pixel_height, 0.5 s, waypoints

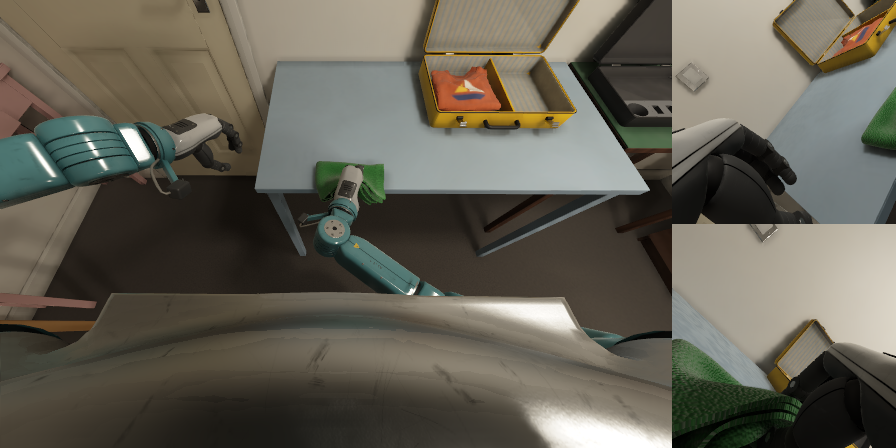R 51 511 359, 25 76 60, 25 -65 72, 6, tips 16 30 126, 24 50 126, 5 52 126. L -224 376 324, 10 97 24, -39 26 -89, 28, tips 15 -25 124, 21 -68 125, 4 -69 125. Base. Head 1 66. Camera 554, 0 91 41, 100 0 0

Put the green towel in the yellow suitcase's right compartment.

R359146132465483497494t501523493i496487495m500494497 L229156177500500500499t500500500i500500500 B500500500
